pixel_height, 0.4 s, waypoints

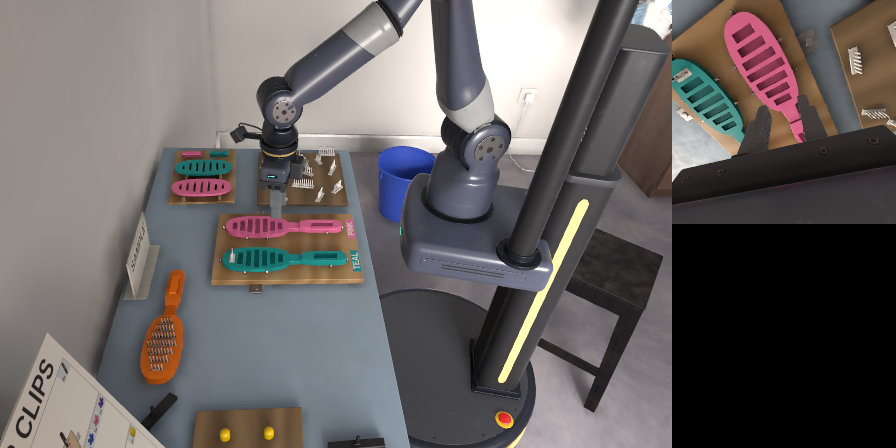R -65 649 841, 0 100 -1, 11 1 99, 34. Base. Camera 717, 5 63 77, 100 -8 0

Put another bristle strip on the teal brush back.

R318178063501523500500
